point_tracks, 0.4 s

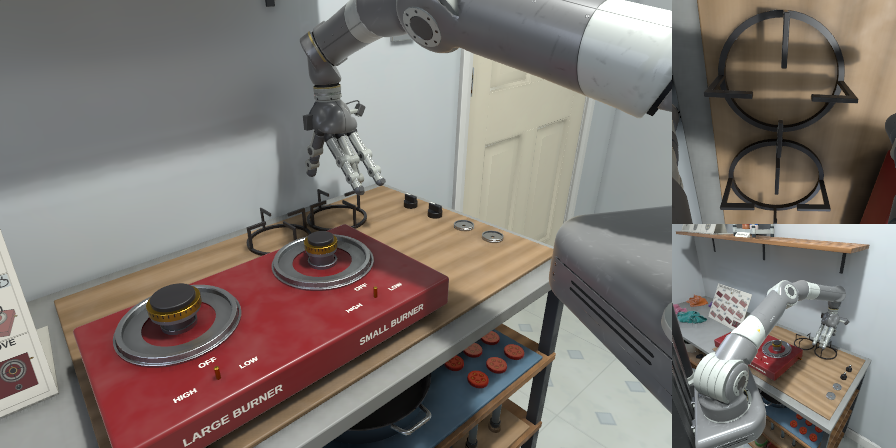R -5 -110 1036, 7 90 42, 61 30 -74, 152, tips 0 -93 176, 30 125 157, 0 90 178, -30 125 157. Base. Camera 1289, -6 -90 -43
0: (329.0, 123.9, 0.985)
1: (311.8, 167.9, 1.099)
2: (356.9, 184.2, 0.972)
3: (0.000, -0.093, 0.176)
4: (0.030, 0.125, 0.157)
5: (0.000, 0.090, 0.178)
6: (-0.030, 0.125, 0.157)
base: (0.000, 0.000, 0.000)

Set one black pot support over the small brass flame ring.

0: (329.0, 125.0, 0.986)
1: (312.1, 168.8, 1.101)
2: (356.7, 185.3, 0.973)
5: (0.000, 0.091, 0.178)
